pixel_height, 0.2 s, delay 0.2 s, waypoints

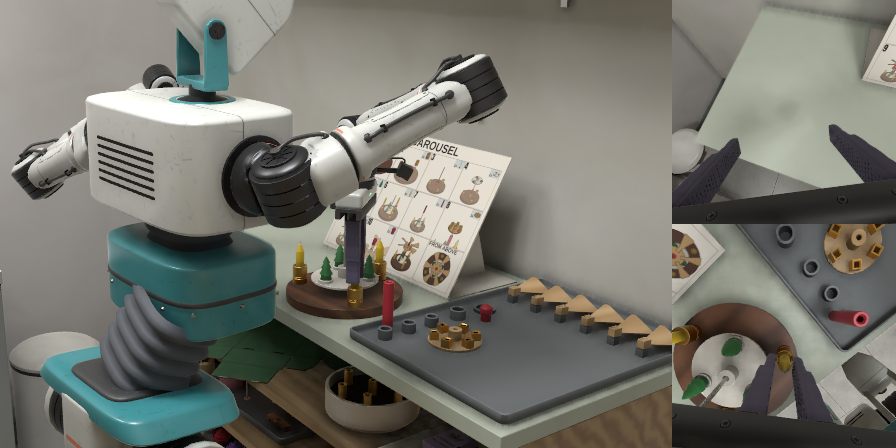R 45 538 1540, 1 100 0, -24 0 -97, 25. L -286 459 1931, 24 87 44, 88 0 -48, 128. Base. Camera 618, 1 28 96, 100 -2 0

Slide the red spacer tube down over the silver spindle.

R361250130500498500500 L201178159500500500500 B500500500
